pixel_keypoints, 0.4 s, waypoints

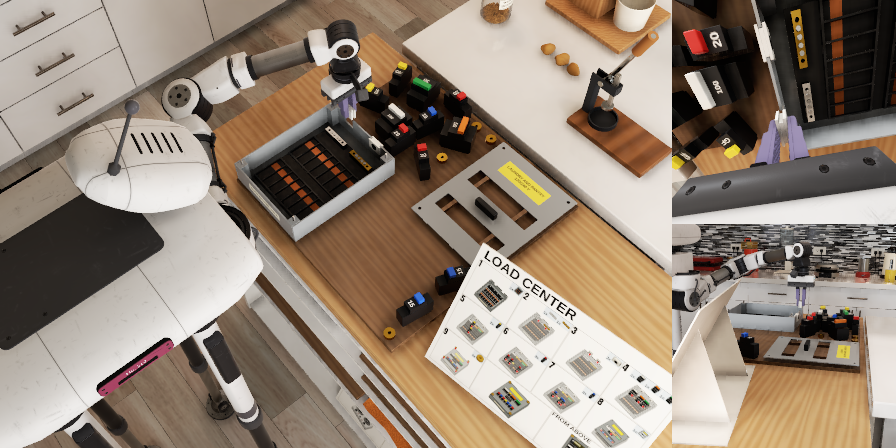R 29 -268 1806, 7 53 84, -78 55 -29, 12. Base. Camera 1476, -6 -54 -84

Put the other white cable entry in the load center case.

R509279505515329504508335506 B500500500
